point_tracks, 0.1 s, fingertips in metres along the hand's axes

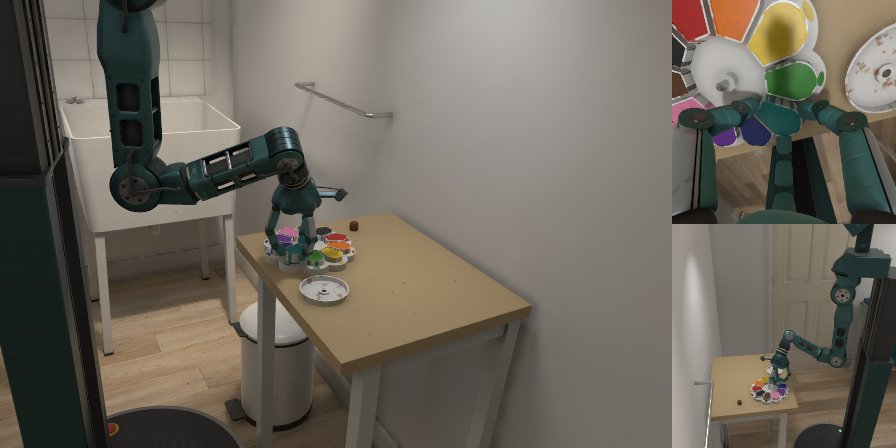R -86 51 1106, -6 91 41, -33 37 -87, 42, tips 0 -38 153, 22 13 153, -22 13 153. Base. Camera 1344, 7 -91 -41
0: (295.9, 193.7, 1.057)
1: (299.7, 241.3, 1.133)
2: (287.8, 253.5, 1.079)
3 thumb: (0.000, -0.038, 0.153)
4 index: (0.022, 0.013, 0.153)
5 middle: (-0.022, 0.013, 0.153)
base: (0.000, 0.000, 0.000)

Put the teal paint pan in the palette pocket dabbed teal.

0: (295.7, 195.6, 1.058)
1: (298.3, 244.5, 1.128)
2: (289.2, 253.8, 1.087)
3 thumb: (0.000, -0.031, 0.151)
4 index: (0.006, 0.004, 0.146)
5 middle: (-0.007, 0.004, 0.147)
